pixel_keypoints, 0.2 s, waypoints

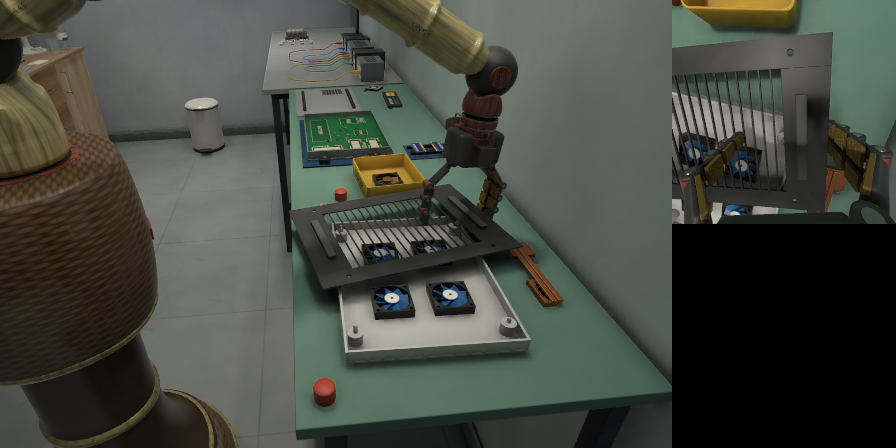R 232 -11 877, -9 86 50, 95 -7 30, 120. Camera 493, -3 -85 -52

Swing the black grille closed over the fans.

R630390493588483488643473495
